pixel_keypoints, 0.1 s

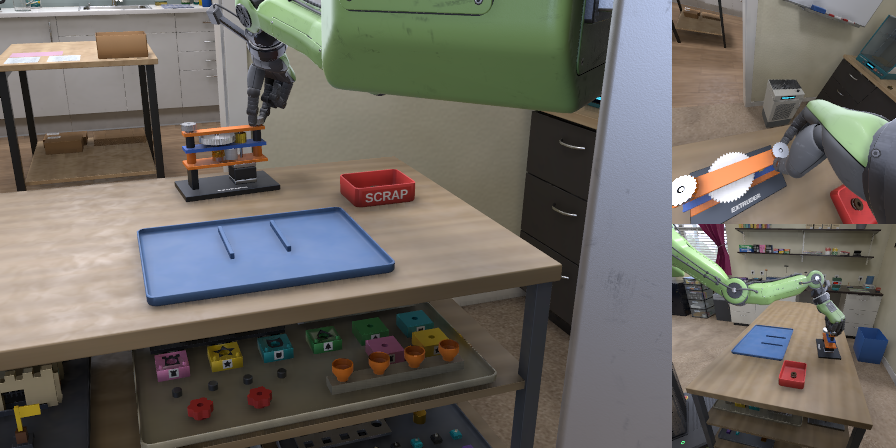R -139 -189 1229, -26 90 34, 36 -23 90, 11, tips 14 29 124, 16 66 125, 6 45 63, -10 43 56. Base. Camera 1245, -1 -93 -36

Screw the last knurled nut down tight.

R448249489419341504425340495t503510498i501492498m500500500 B500500500
